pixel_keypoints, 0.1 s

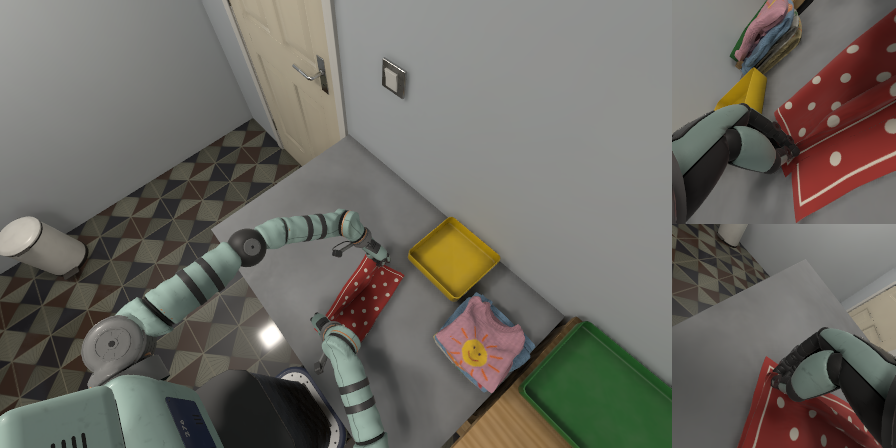R -37 310 945, 10 47 88, -60 -68 43, 0, tips 11 37 103, 15 48 105, 3 46 104. L 136 124 1020, 16 48 86, -89 -31 34, 0, tips 12 -43 101, 19 -40 103, 3 -45 105. Base. Camera 983, -11 -47 -88

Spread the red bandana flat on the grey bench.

R480642501488658500485650500t502502499i502495498m500501500 L539532503538554502544558502t501504501i499498500m501499499 B500500500
